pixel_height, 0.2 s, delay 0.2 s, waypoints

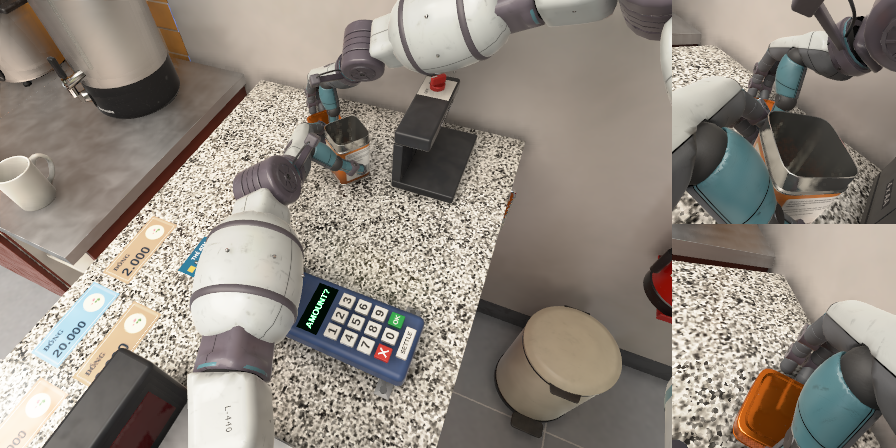R -74 632 784, -12 99 -4, -43 -1 90, 86, tips 21 -2 153, 29 107 155, 5 102 153. L -24 594 626, 73 59 36, 44 0 -90, 91, tips 22 -3 154, 30 -115 155, 5 -114 155. Camera 652, -6 80 59, 100 7 0

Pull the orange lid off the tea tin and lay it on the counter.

R323120013498498499515i500506500m502524502 L343151056500500500499t500500500i500503500m500501500
